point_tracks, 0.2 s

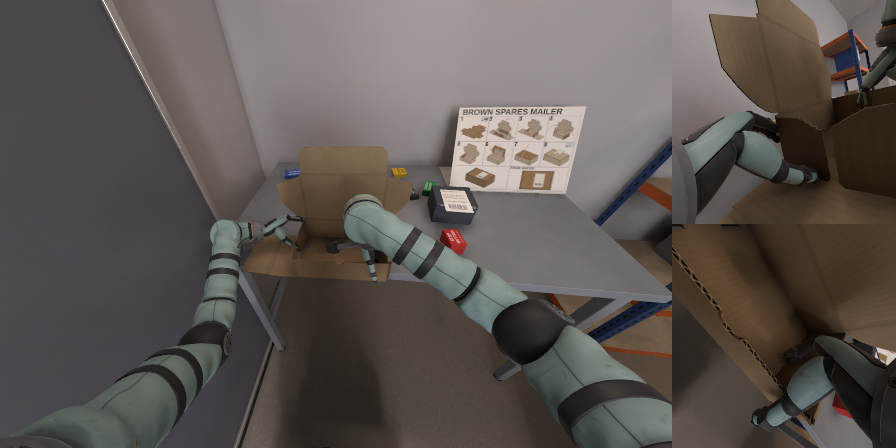R 98 109 568, 25 89 37, 14 -42 90, 81, tips 14 -6 102, 18 88 105, 5 90 105. L -103 35 678, 79 51 34, -49 86 -16, 64, tips 24 -6 106, 17 -84 105, 4 -80 105. Base. Head 14 31. Camera 497, -4 -75 -66
0: (364.2, 223.8, 0.523)
1: (373.8, 278.7, 0.523)
2: (373.4, 255.2, 0.613)
3: (0.014, -0.006, 0.102)
4: (0.018, 0.088, 0.105)
5: (0.005, 0.090, 0.105)
10: (265.6, 213.9, 0.637)
11: (294.0, 246.8, 0.671)
12: (308.1, 222.8, 0.685)
13: (0.024, -0.006, 0.106)
14: (0.017, -0.084, 0.105)
15: (0.004, -0.080, 0.105)
base: (0.000, 0.000, 0.000)
head: (0.243, 0.539)

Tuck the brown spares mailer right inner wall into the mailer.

0: (369.7, 225.0, 0.524)
1: (376.4, 279.9, 0.526)
2: (378.0, 255.9, 0.614)
3: (0.014, -0.006, 0.103)
4: (0.018, 0.089, 0.105)
5: (0.003, 0.088, 0.105)
10: (266.8, 215.9, 0.641)
11: (294.3, 249.5, 0.676)
12: (309.7, 223.1, 0.689)
13: (0.012, 0.003, 0.105)
14: (0.017, -0.083, 0.105)
